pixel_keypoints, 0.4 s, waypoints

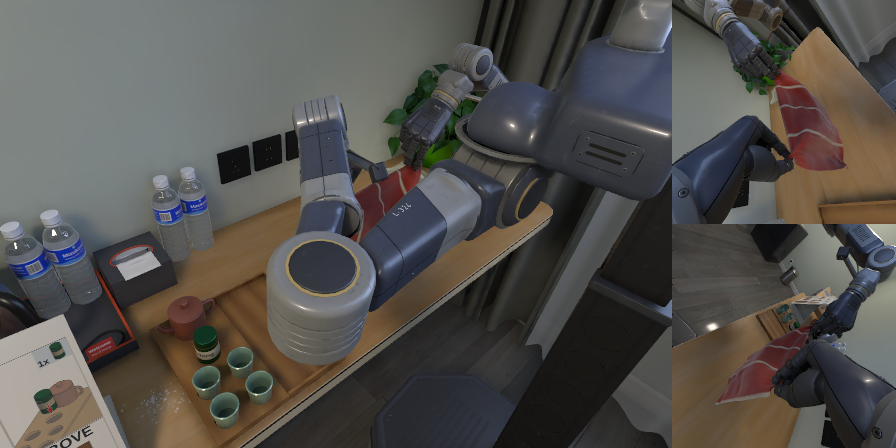R 174 -136 920, -26 67 70, -56 48 -67, 0, tips 14 38 125, 24 48 125, 5 48 126, -10 42 56, -22 42 51. L 1 -51 798, -26 67 70, -57 48 -67, 0, tips 14 -40 125, 16 -55 127, 6 -45 63, -10 -43 57, -22 -42 51. Base. Camera 1472, 4 -79 -61

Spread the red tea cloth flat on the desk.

R595351519575415517571420517t503521492i497491496m500491494r500500500l500500500 L513398520t502489496i502513496m500500500r500500500l500500500 B500500500
